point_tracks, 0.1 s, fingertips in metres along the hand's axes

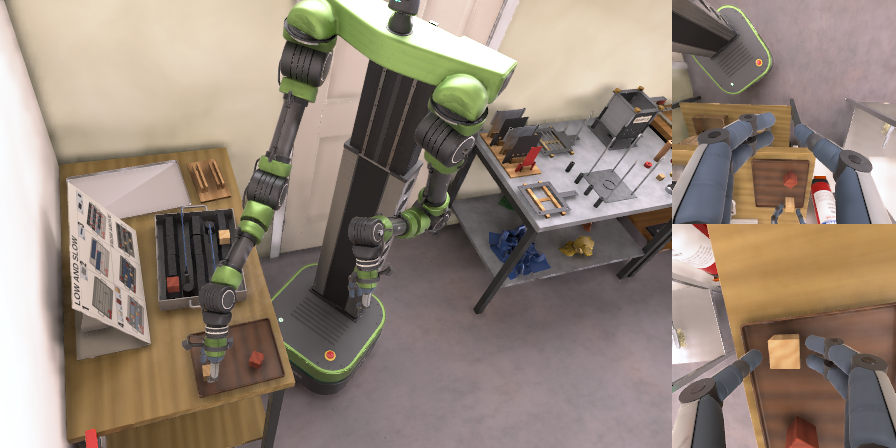R -356 406 1489, -29 73 62, -29 -69 67, 47, tips 0 -33 145, 12 32 147, -12 32 146. L 63 215 1530, -16 64 75, 26 76 -59, 21, tips 0 20 146, 12 -18 146, -12 -19 147. Base. Camera 1484, 16 -64 -76
0: (214.4, 342.4, 1.414)
1: (209.7, 378.1, 1.466)
2: (206.6, 357.2, 1.511)
3 thumb: (0.000, -0.033, 0.145)
4 index: (0.012, 0.032, 0.147)
5 middle: (-0.012, 0.032, 0.146)
10: (365.2, 274.2, 1.439)
11: (358.9, 303.7, 1.518)
12: (354.9, 291.7, 1.542)
13 thumb: (0.000, 0.020, 0.146)
14 index: (0.012, -0.018, 0.146)
15 middle: (-0.012, -0.019, 0.147)
base: (0.000, 0.000, 0.000)

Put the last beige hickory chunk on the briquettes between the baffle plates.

0: (214.6, 344.4, 1.424)
1: (209.8, 379.9, 1.476)
2: (206.8, 358.9, 1.521)
5 middle: (-0.012, 0.033, 0.146)
10: (365.3, 274.1, 1.439)
11: (359.0, 303.5, 1.518)
12: (355.0, 291.6, 1.542)
14 index: (0.012, -0.019, 0.146)
